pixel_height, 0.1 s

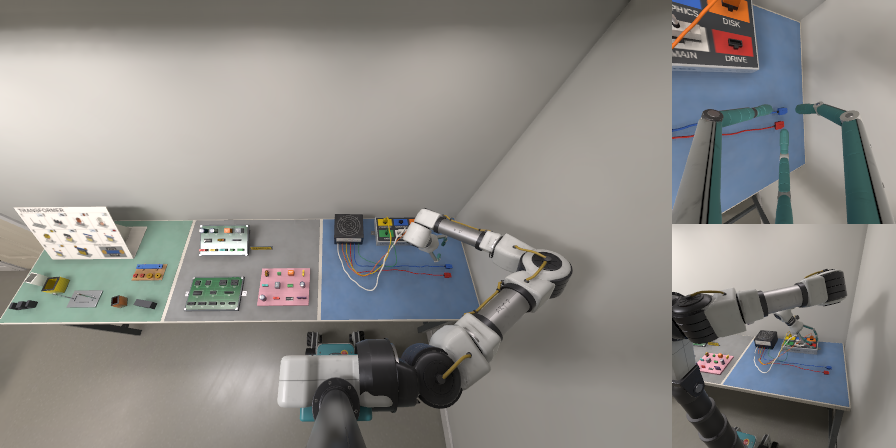R 453 1024 453, 58 80 18, 73 -40 -55, 41, tips 0 -27 199, 23 13 200, -23 14 200. Base. Camera 1199, 0 87 49, 100 1 0

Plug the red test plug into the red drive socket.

R444257158507520492499t500499500i500500500m500500500 B500500500
